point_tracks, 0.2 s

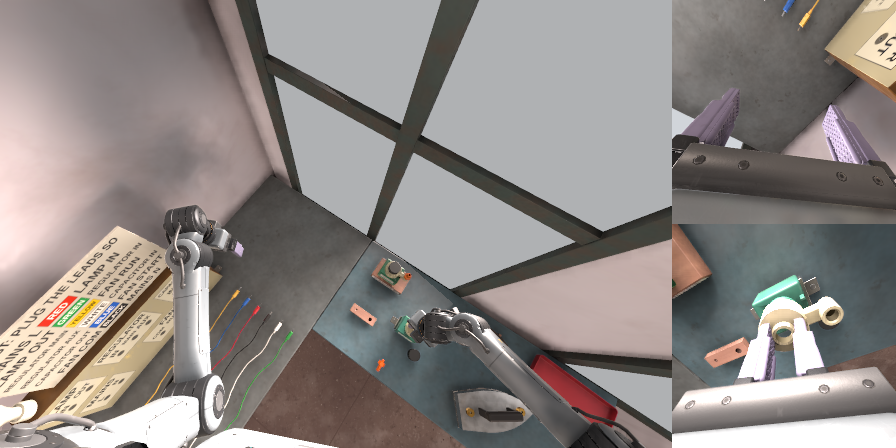R 262 341 905, 0 36 93, 63 72 -28, 24. L -331 72 812, 0 36 93, -99 -15 6, 94. Base. Camera 1098, 0 -36 -93
0: (426.9, 327.3, 0.794)
1: (410.8, 322.2, 0.912)
2: (420.5, 333.4, 0.899)
10: (203.2, 234.5, 0.701)
11: (202.6, 244.8, 0.816)
12: (240.3, 250.9, 0.809)
base: (0.000, 0.000, 0.000)

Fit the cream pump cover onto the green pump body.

0: (425.5, 327.3, 0.804)
1: (412.3, 325.4, 0.919)
2: (416.7, 330.4, 0.913)
